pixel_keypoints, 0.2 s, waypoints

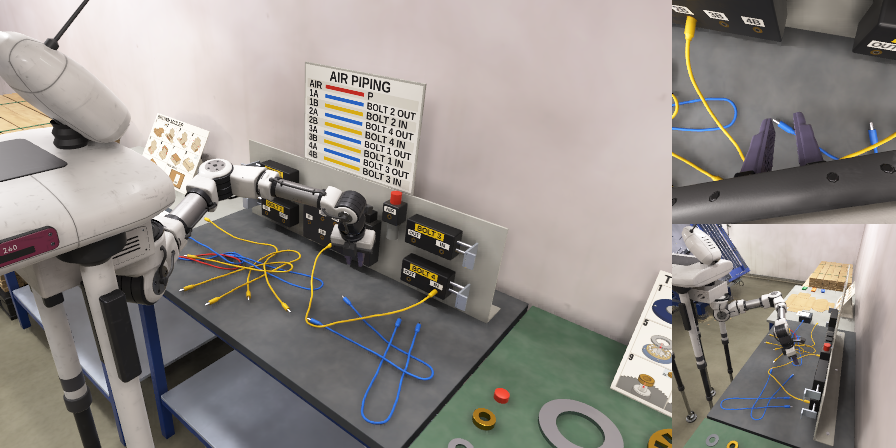R 54 102 1370, 8 64 76, 96 16 -24, 23. Base. Camera 1705, 4 -89 -46

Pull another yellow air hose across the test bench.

R501500530494540524508542529 B500500500
